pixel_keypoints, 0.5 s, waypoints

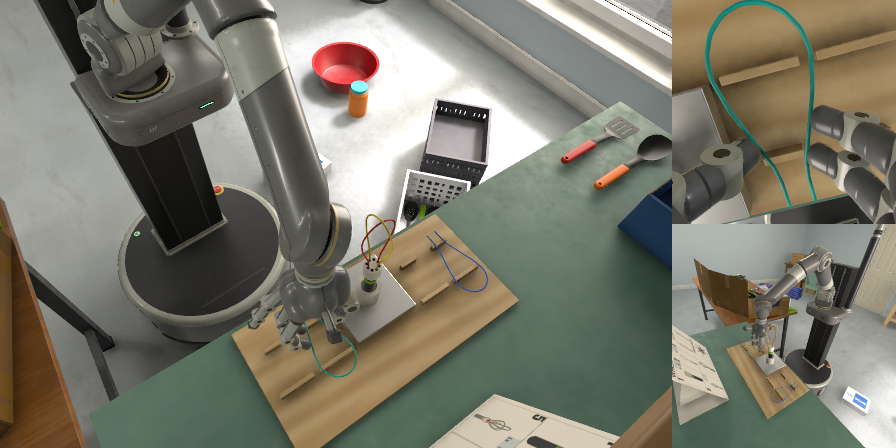R -37 179 809, -3 61 79, -96 21 -20, 34, tips 0 -30 175, 30 27 178, 0 28 178, -30 107 170. Base. Camera 841, 2 -56 -83

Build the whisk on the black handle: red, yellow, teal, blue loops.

R451522413481606378459619380t500507498i500495499m500495499r500491506 B500500500
